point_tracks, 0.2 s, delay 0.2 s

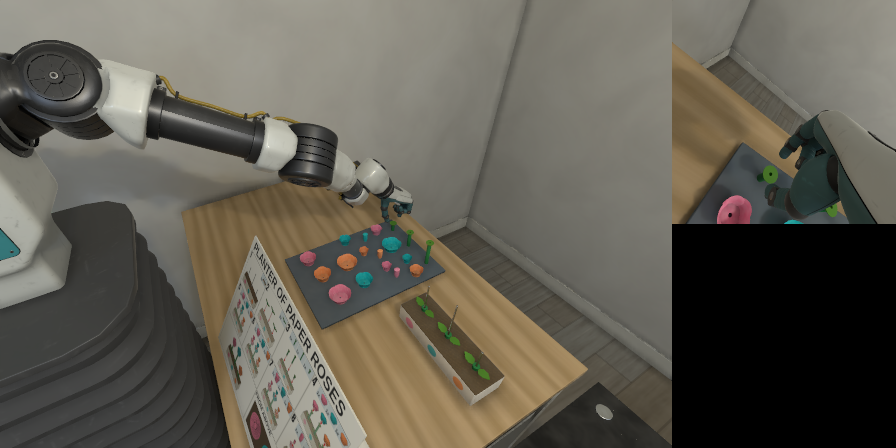R 183 -25 1013, 5 77 64, 86 -36 36, 20, tips 15 23 124, 15 71 126, 7 44 74, -10 40 66, -22 39 60. Base. Camera 697, -5 -77 -63
0: (395.3, 183.1, 0.937)
1: (387.6, 217.3, 1.006)
2: (397.5, 213.0, 1.020)
3: (0.015, 0.023, 0.124)
4: (0.015, 0.071, 0.126)
5: (0.007, 0.044, 0.074)
6: (-0.010, 0.040, 0.066)
7: (-0.022, 0.039, 0.060)
base: (0.000, 0.000, 0.000)

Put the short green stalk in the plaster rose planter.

0: (395.1, 187.4, 0.945)
1: (387.5, 221.0, 1.014)
2: (397.4, 216.7, 1.029)
5: (0.006, 0.044, 0.074)
7: (-0.021, 0.039, 0.060)
